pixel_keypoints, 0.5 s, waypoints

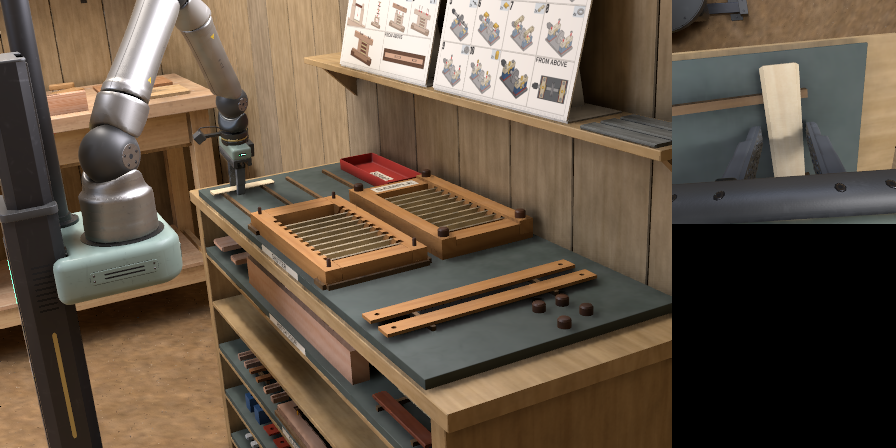R -248 -97 2185, 1 88 47, -42 -42 80, 44. Base. Camera 640, -8 -94 -33

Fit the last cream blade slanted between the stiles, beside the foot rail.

R398375500402444508399438493
